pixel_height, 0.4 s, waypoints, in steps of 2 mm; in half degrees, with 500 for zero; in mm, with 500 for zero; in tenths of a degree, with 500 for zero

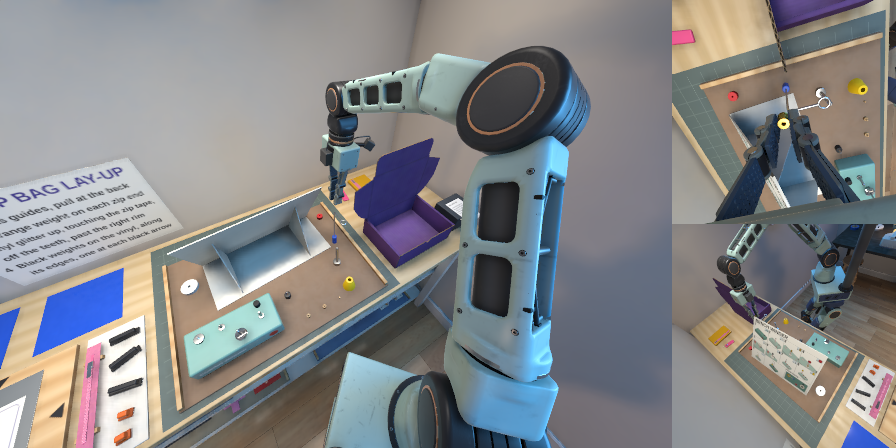R -1 470 524, -7 100 -3, 51 1 -86, 15. Base. Camera 1526, 0 75 66, 100 0 0

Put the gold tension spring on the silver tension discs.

R312232516499500500493
